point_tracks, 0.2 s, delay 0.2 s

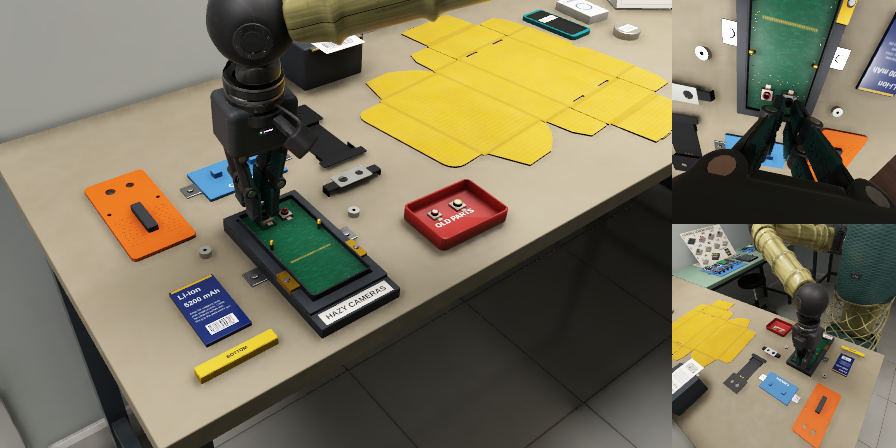R -95 -34 798, -6 70 71, -86 32 -40, 10. Base. Camera 536, 1 -77 -64
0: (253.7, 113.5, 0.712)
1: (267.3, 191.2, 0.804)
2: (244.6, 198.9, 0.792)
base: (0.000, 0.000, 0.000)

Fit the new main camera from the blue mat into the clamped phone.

0: (255.8, 118.2, 0.714)
1: (266.6, 194.8, 0.805)
2: (247.2, 201.4, 0.795)
